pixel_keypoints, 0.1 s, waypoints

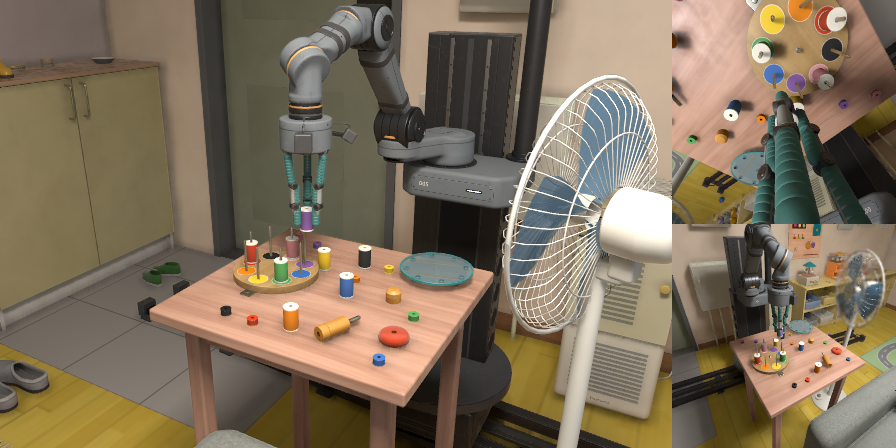R -58 -15 1191, -1 94 35, -85 -19 49, 26. Base. Camera 550, 0 -93 -36

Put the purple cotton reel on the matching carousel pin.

R466399521476487523460482520 B500500500
